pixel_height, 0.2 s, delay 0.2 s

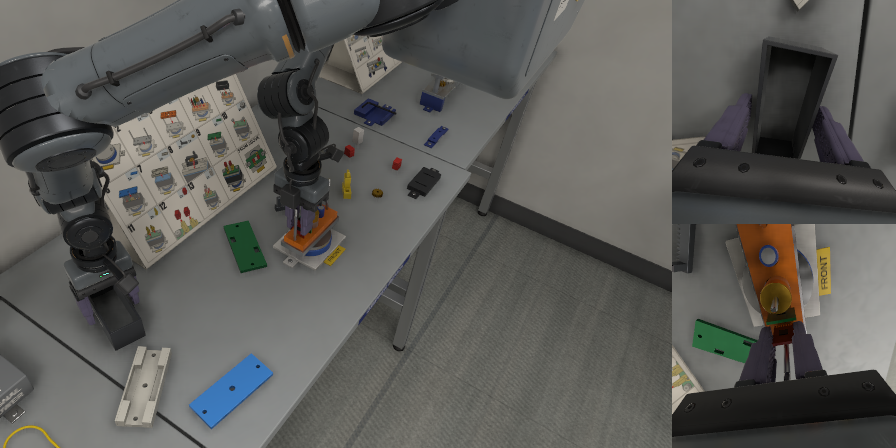R -8 766 793, 0 100 0, 84 0 -54, 23. L -334 820 610, 0 100 0, -78 -1 -62, 70. Base. Camera 858, 6 69 72, 100 -8 0

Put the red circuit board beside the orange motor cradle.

R299226083500500500491 L110304039 B500500500
